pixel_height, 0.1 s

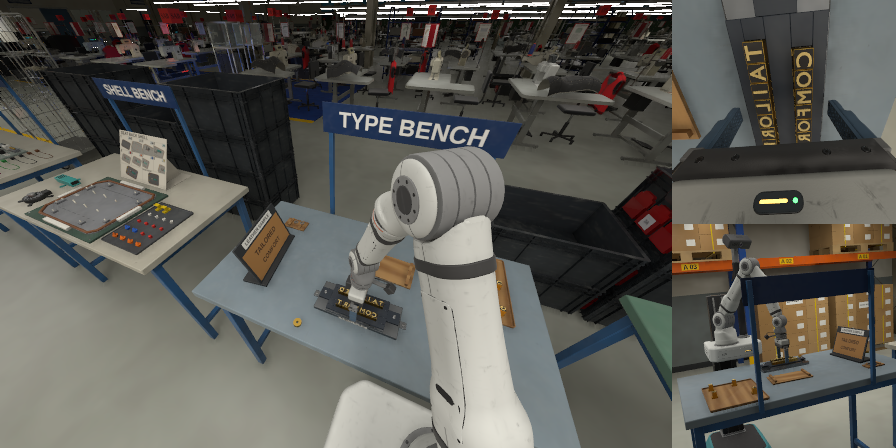R 77 704 390, 0 100 1, -37 1 -93, 110. Base. Head 23 42. Camera 753, 0 67 74, 100 0 0

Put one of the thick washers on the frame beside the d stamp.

R358296081 B500500500
